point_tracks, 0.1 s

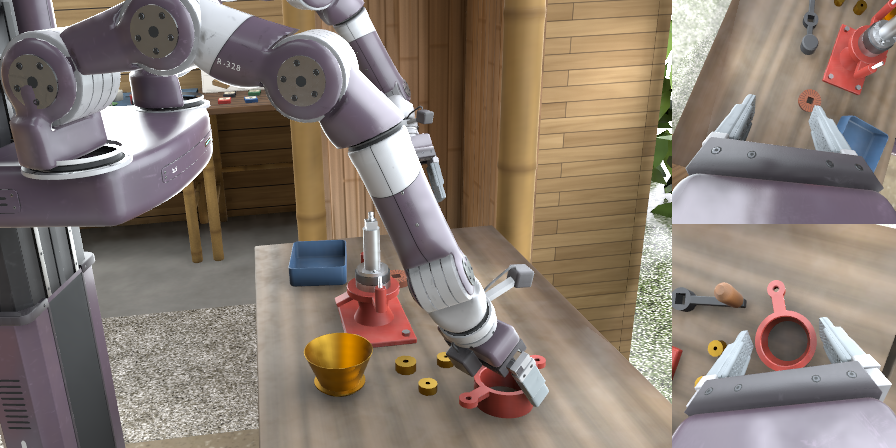R 230 205 901, 49 64 60, 59 27 -77, 94. L 162 -51 1295, 23 95 -23, -95 16 -28, 76. Base. Camera 552, -5 -94 -35
0: (472.6, 326.6, 0.829)
1: (473.8, 357.1, 0.944)
2: (539.6, 394.1, 0.857)
10: (403.0, 140.2, 1.322)
11: (395.6, 200.7, 1.282)
12: (440.9, 193.2, 1.308)
base: (0.000, 0.000, 0.000)

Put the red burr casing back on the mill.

0: (472.2, 326.9, 0.830)
1: (480.6, 360.9, 0.935)
2: (531.9, 389.5, 0.867)
10: (403.2, 140.3, 1.322)
11: (395.7, 200.7, 1.281)
12: (441.0, 193.3, 1.308)
